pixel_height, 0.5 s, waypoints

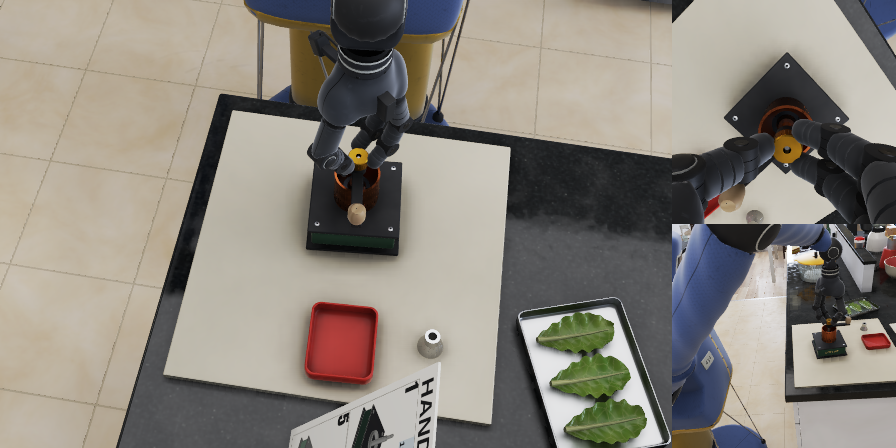R 44 965 679, -1 100 0, 79 1 61, 12, tips 0 -19 176, 15 16 178, -15 16 178. Camera 1122, 2 86 51, 100 -2 0

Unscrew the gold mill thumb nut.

R359154157501382500488t500510496i500491497m500491497
